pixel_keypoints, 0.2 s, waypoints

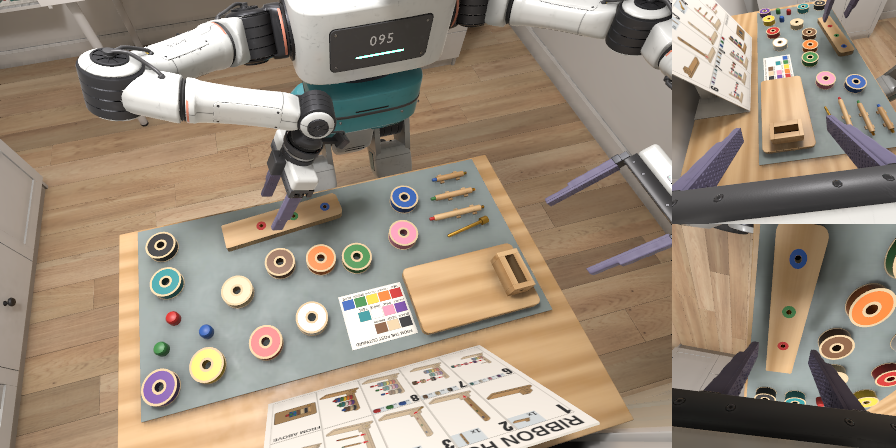R -134 -34 835, -39 57 73, 33 82 -46, 77. L 413 15 681, -68 50 54, -25 -85 47, 128. Base. Camera 799, -1 -48 -88

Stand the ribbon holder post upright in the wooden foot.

R455427521 B500500500
